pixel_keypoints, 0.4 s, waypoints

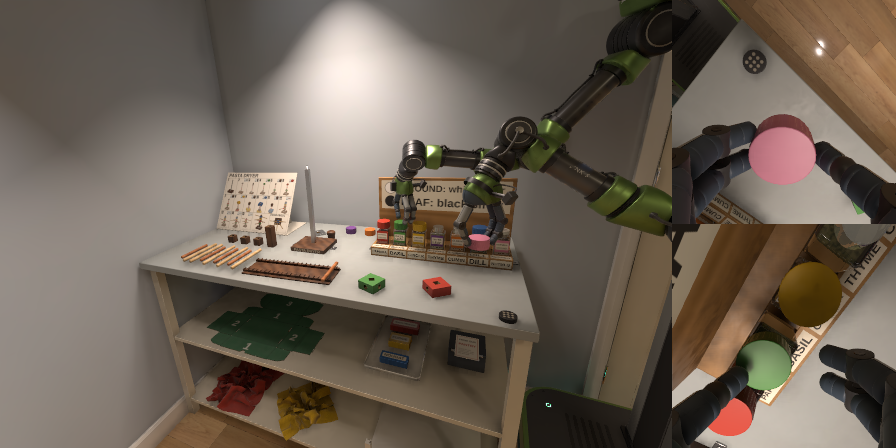R 241 -24 1108, 6 95 31, 27 28 -92, 53, tips 0 -36 145, 12 35 147, -12 34 147. L 336 35 728, 6 95 31, -96 14 -23, 41, tips 0 29 145, 12 -29 147, -12 -29 147. Base. Camera 478, -6 -95 -31

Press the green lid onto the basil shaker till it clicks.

R568451489563495495573505485t500500500i500501500m500501500 L645446499632522501649519497t500494499i500506499m500505498 B500500500
